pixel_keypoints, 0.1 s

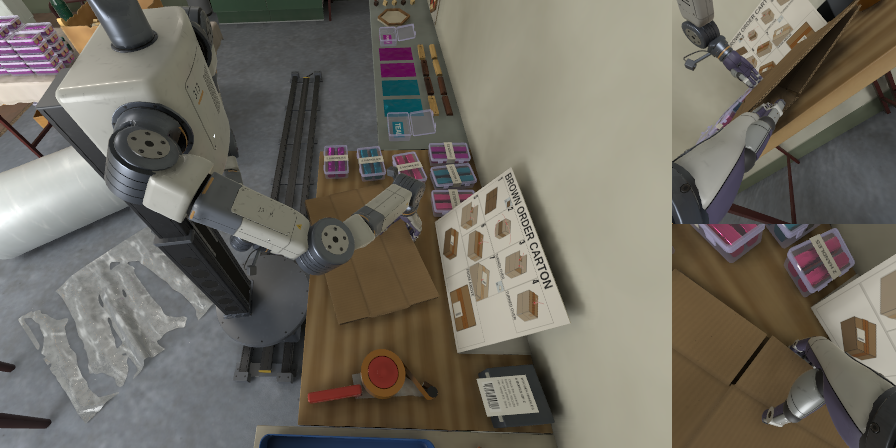R 183 26 1035, -45 62 65, 85 6 53, 86, tips 15 -4 124, 21 97 125, 4 98 125, -12 97 121, -27 98 106. L -102 120 1075, 37 47 80, -93 23 29, 30, tips 56 -104 75, 27 -143 97, 4 -154 101, -18 -142 101, -40 -122 86. Base. Camera 1719, -5 -56 -82

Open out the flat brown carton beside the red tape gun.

R578478508541512502567516508t500500500i499511497m500501501r500500500l499501499 L458528503467552505483548502t501500500i500500500m499499498r500497496l500500500 B500500500
